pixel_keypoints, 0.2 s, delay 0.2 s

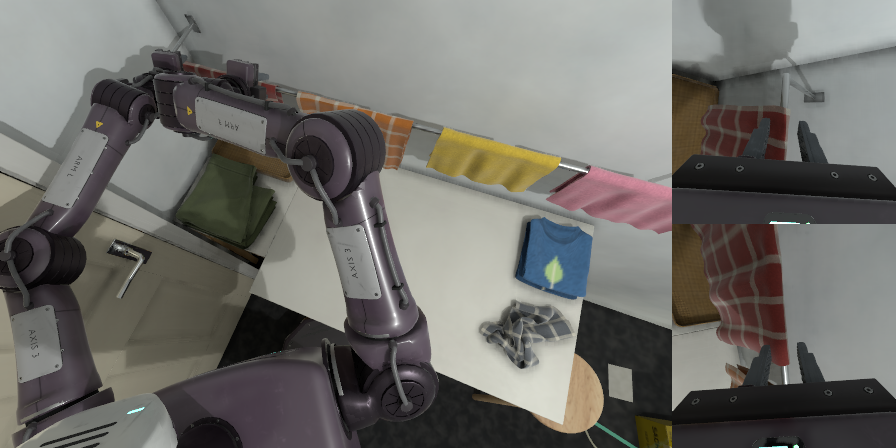R -172 -322 707, 23 -49 84, 18 -83 -53, 33. L -379 -387 751, -10 -65 75, 13 -76 -64, 35. Base. Camera 988, -9 -32 -94

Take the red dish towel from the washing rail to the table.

R406302527430311522431276523 L342290529353248522356283523 B500500500
